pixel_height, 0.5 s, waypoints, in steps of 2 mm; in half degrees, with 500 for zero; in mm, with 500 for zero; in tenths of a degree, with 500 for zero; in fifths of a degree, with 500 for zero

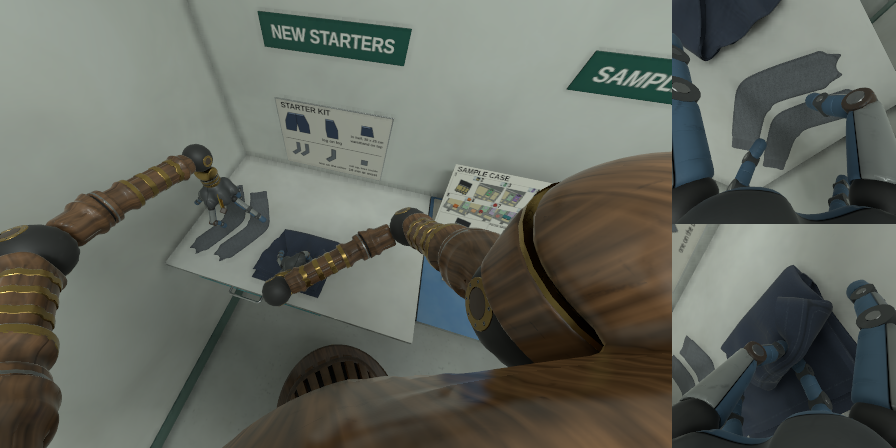R -107 883 412, 21 72 66, -21 69 -69, 3, tips 0 -4 178, 116 0 177, 2 18 174, -116 0 177. L -417 789 576, 0 100 0, -29 0 -96, 89, tips 0 54 179, 146 0 157, 0 -55 179, -146 0 157. Base. Head -22 56. Camera 1738, 0 83 55, 100 0 0

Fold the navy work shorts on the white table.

R307262426500500500497t500529478i500500500m498468478r500500500 L230212475500500500501t500500500i500500500m500500500r500500500
